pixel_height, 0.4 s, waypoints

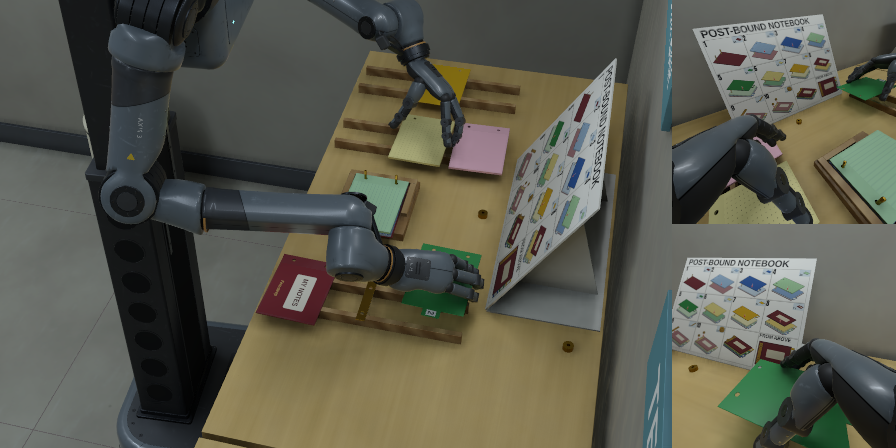R 157 1226 1219, 28 81 51, 95 -15 -27, 96, tips 19 -14 122, 28 97 126, 6 105 125, -18 102 121. L 145 1200 1587, -25 88 -41, -90 -6 43, 96, tips 17 12 122, 29 -104 124, 6 -107 124, -18 -107 121. Base. Camera 1288, -1 67 74, 100 2 0

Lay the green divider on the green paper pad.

R412238067500500500499t498504501i501504499m500499499r500498500 L422130088499500500500t500501500i501498499m500500501r500499500 B500500500
